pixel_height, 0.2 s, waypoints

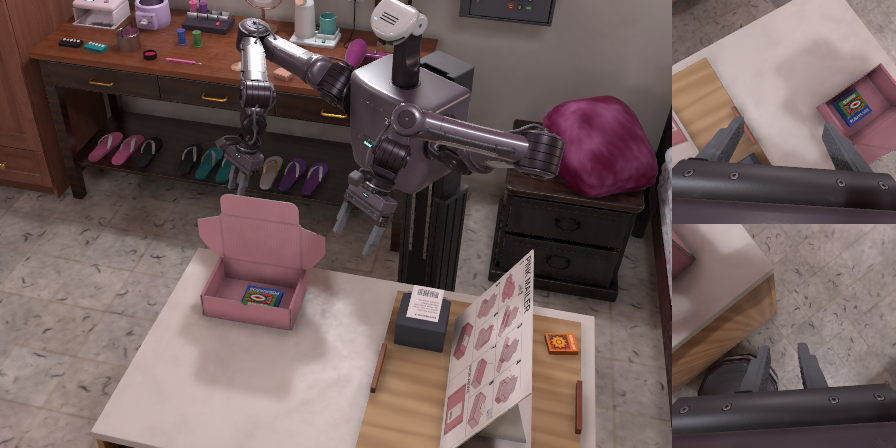R -267 1318 1780, -26 95 -17, -68 -6 73, 30. L 47 1120 1328, -38 87 -32, -63 1 78, 89. Base. Camera 1450, 1 63 78, 100 -1 0

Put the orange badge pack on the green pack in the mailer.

R238186136500500501500 L356237332500500501500 B462530517
